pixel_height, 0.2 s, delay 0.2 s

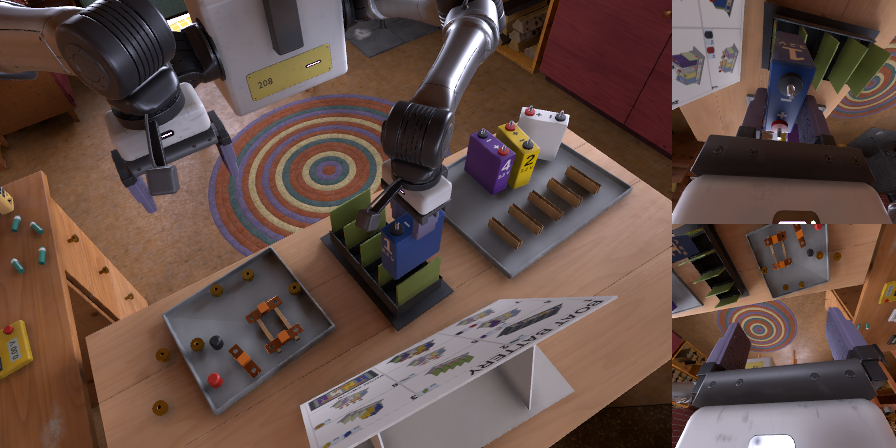R -215 374 371, 0 100 0, -88 0 -48, 94. L 67 560 433, 0 100 0, -56 0 83, 40. Base. Camera 799, -8 79 61, 100 10 0

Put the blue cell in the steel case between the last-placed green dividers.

R187177425 L412224219500500500490 B500500500
